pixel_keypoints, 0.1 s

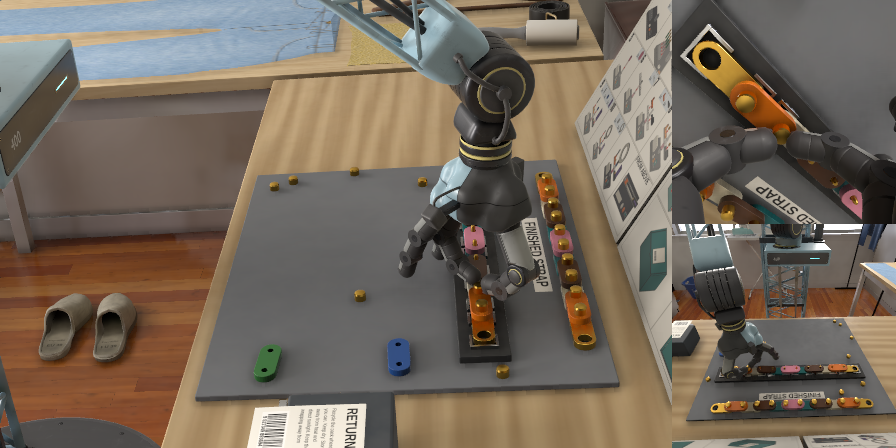R 177 74 1341, 3 86 52, -67 -36 65, 6, tips 0 -18 158, 30 96 176, 0 12 160, -30 95 176. Camera 1512, -9 -88 -47

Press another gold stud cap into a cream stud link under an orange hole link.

R645462499648592501636582498t500515491i500500500m500477485r500500500
